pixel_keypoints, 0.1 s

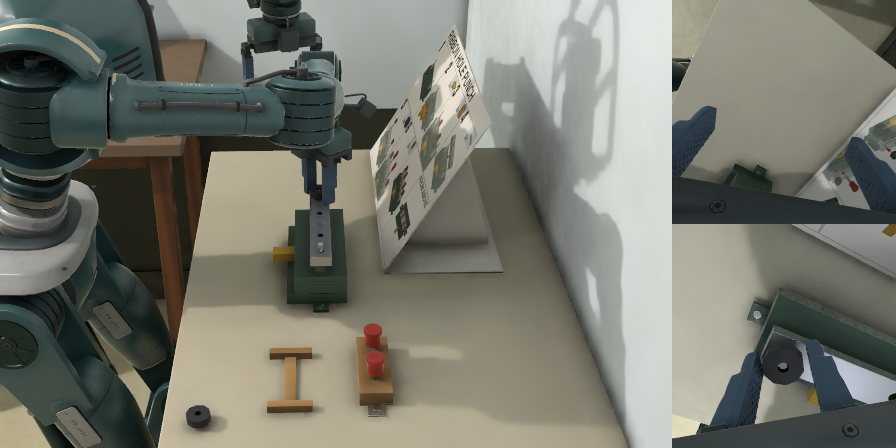R -27 -54 1579, 0 85 52, 62 41 -67, 38. L -94 -247 1719, -1 86 52, 93 -19 32, 110. Base. Camera 1673, 0 -85 -52

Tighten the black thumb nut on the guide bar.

R482350500469442498496458503 L445194500 B500500500
